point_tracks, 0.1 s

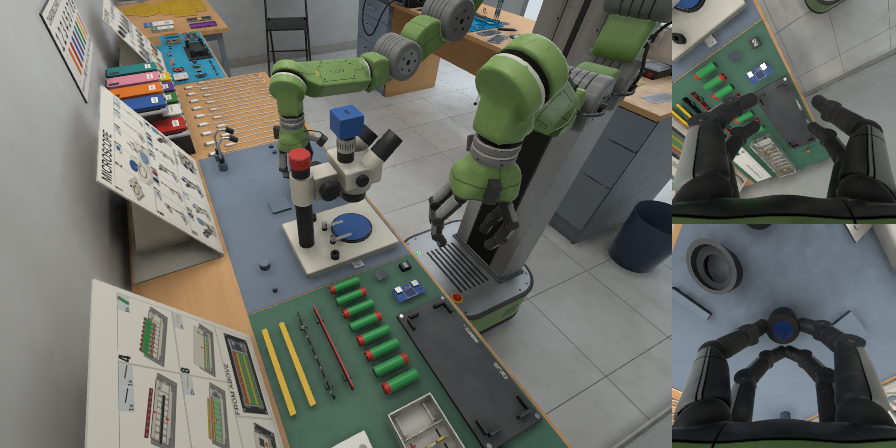R -106 -135 953, 0 72 69, -34 65 -68, 29, tips 18 -23 146, 18 22 146, -18 6 145, -18 -3 145. L 212 15 577, 1 72 70, 100 5 -6, 59, tips 18 38 147, 18 -37 147, -18 -38 147, -18 38 147. Base. Camera 614, 0 -72 -70
0: (292.6, 134.3, 0.870)
1: (299.9, 168.8, 0.970)
2: (292.4, 178.7, 0.937)
3: (0.018, -0.023, 0.146)
4: (0.018, 0.022, 0.146)
5: (-0.018, 0.006, 0.145)
6: (-0.018, -0.003, 0.145)
10: (484.8, 172.5, 0.494)
11: (488.0, 233.1, 0.575)
12: (439.2, 230.5, 0.580)
13: (0.018, 0.038, 0.147)
14: (0.018, -0.037, 0.147)
15: (-0.018, -0.038, 0.147)
16: (-0.018, 0.038, 0.147)
base: (0.000, 0.000, 0.000)

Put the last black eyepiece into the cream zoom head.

0: (292.0, 130.6, 0.863)
1: (298.3, 167.2, 0.958)
2: (293.0, 174.1, 0.935)
3: (0.018, 0.004, 0.133)
4: (0.018, -0.018, 0.125)
5: (-0.018, -0.029, 0.120)
6: (-0.018, 0.033, 0.120)
10: (484.8, 172.7, 0.494)
11: (488.0, 233.3, 0.575)
12: (439.3, 230.6, 0.580)
14: (0.018, -0.038, 0.147)
